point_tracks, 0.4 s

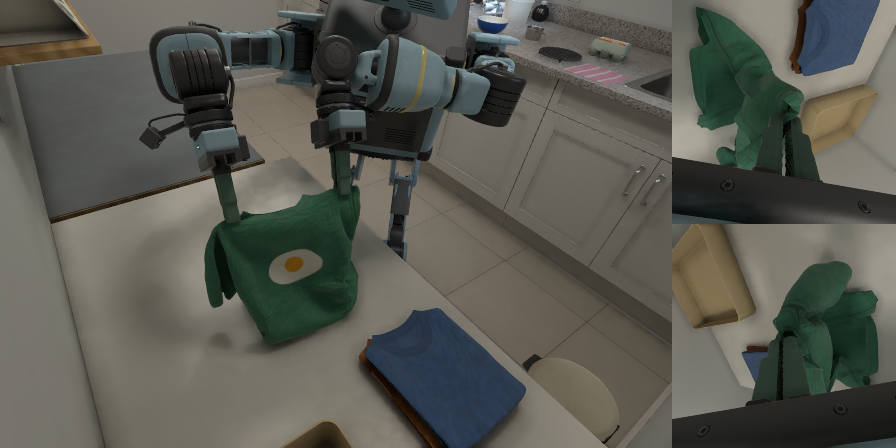R -159 -14 613, 20 97 14, -42 -4 91, 2. L 10 -61 688, 7 99 8, 42 5 -91, 5. Base. Camera 626, 6 -76 -65
0: (211.8, 134.8, 0.596)
1: (231.9, 213.8, 0.603)
2: (229.3, 213.5, 0.623)
10: (336.4, 115.9, 0.679)
11: (344.3, 186.9, 0.677)
12: (337.8, 187.4, 0.700)
base: (0.000, 0.000, 0.000)

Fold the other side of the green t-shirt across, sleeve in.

0: (208.3, 125.1, 0.586)
1: (228.5, 205.2, 0.586)
2: (226.2, 205.8, 0.608)
10: (335.8, 107.6, 0.668)
11: (344.9, 179.0, 0.660)
12: (338.7, 180.6, 0.682)
